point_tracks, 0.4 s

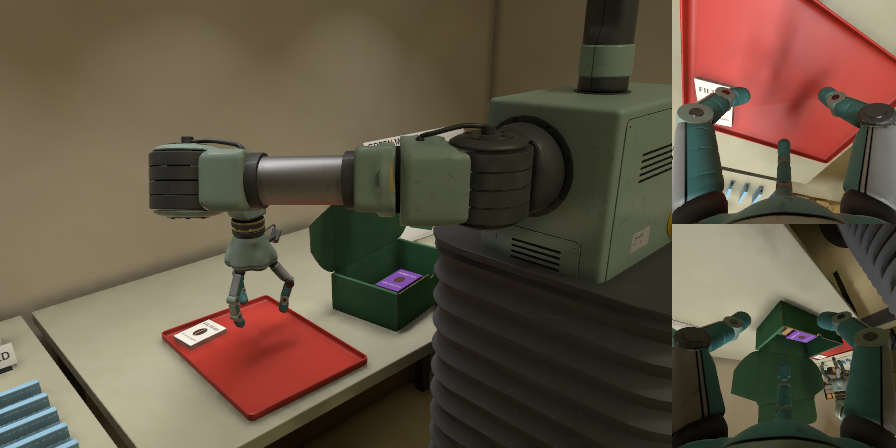R 380 -16 1270, -46 85 27, -52 -1 -85, 84, tips 0 -50 147, 43 25 146, -43 25 147. L -152 158 1088, 3 94 33, 100 -6 7, 85, tips 0 51 146, 44 -25 146, -44 -25 146. Base. Camera 1367, -3 -94 -33
0: (538.1, 168.2, 1.237)
1: (514.1, 216.2, 1.314)
2: (501.4, 215.3, 1.226)
3: (0.000, -0.050, 0.147)
4: (0.043, 0.025, 0.146)
5: (-0.043, 0.025, 0.147)
10: (249.3, 247.4, 1.048)
11: (282.5, 304.8, 1.092)
12: (226.3, 308.6, 1.084)
13: (0.000, 0.051, 0.146)
14: (0.044, -0.025, 0.146)
15: (-0.044, -0.025, 0.146)
base: (0.000, 0.000, 0.000)

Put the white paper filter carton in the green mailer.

0: (538.1, 168.2, 1.237)
1: (514.1, 216.2, 1.315)
2: (501.4, 215.4, 1.226)
3: (0.000, -0.050, 0.146)
4: (0.043, 0.025, 0.147)
10: (203.3, 253.9, 1.086)
11: (232.8, 302.2, 1.158)
12: (184.5, 320.1, 1.093)
13: (0.000, 0.051, 0.147)
14: (0.044, -0.026, 0.146)
15: (-0.045, -0.026, 0.146)
